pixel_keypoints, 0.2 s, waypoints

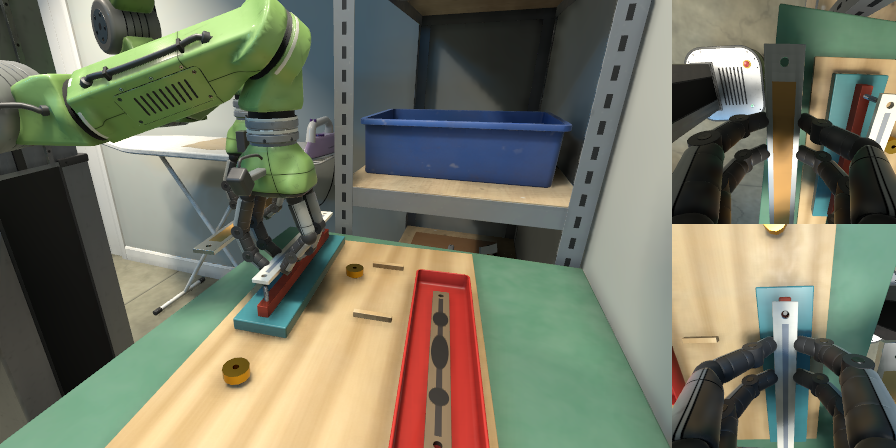R -71 43 480, 1 93 37, -96 -9 26, 14, tips 19 -13 145, 18 17 146, -18 16 145, -18 -14 145. L -129 -29 635, 1 93 36, 96 9 -25, 24, tips 18 19 145, 18 -21 146, -18 -21 146, -18 20 145. Base. Camera 297, -1 -93 -37

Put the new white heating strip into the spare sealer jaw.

R438415503451550507436548499t500540469i500445452m500447453r500552453 L419369500433474503416472497t500460475i500556453m500556453r500446458 B500500500
